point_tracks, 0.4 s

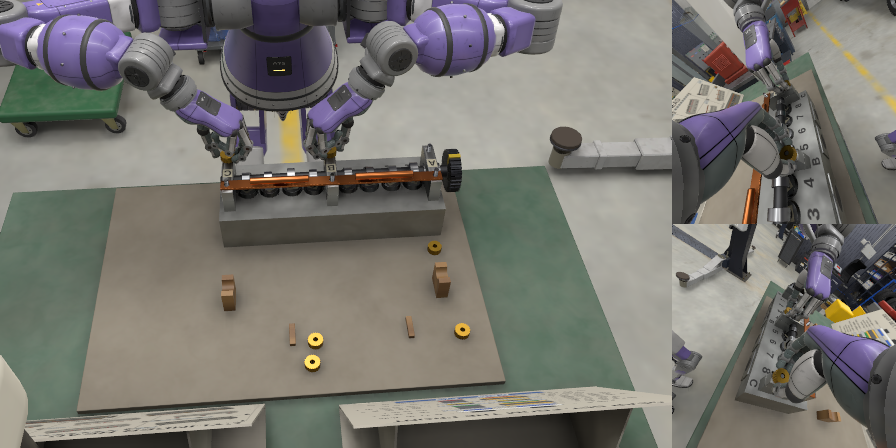R -200 -129 1224, -2 66 75, 99 11 -7, 22, tips 15 29 124, 24 66 125, 7 66 125, -10 41 58. L -11 -139 1234, 0 65 76, 92 -29 26, 21, tips 15 -28 125, 24 -64 126, 6 -63 125, -10 -40 66. Base. Camera 1001, 1 -65 -76
0: (217.2, 98.7, 1.133)
1: (213.2, 150.3, 1.225)
2: (236.1, 152.6, 1.222)
3: (0.015, 0.029, 0.124)
4: (0.024, 0.066, 0.125)
5: (0.007, 0.066, 0.125)
6: (-0.010, 0.041, 0.058)
10: (328.4, 94.4, 1.143)
11: (339.0, 144.0, 1.239)
12: (318.3, 149.8, 1.228)
13: (0.015, -0.028, 0.125)
14: (0.024, -0.064, 0.126)
15: (0.006, -0.063, 0.125)
16: (-0.010, -0.040, 0.066)
base: (0.000, 0.000, 0.000)

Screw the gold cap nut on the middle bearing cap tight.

0: (217.3, 99.9, 1.132)
1: (214.6, 158.7, 1.212)
2: (236.0, 146.4, 1.234)
3: (0.015, 0.026, 0.124)
4: (0.024, 0.069, 0.125)
5: (0.007, 0.069, 0.125)
6: (-0.010, 0.040, 0.061)
10: (329.7, 95.5, 1.142)
11: (335.1, 150.0, 1.230)
12: (323.9, 145.9, 1.236)
13: (0.016, -0.039, 0.121)
14: (0.023, -0.055, 0.123)
15: (0.006, -0.059, 0.123)
16: (-0.010, -0.040, 0.063)
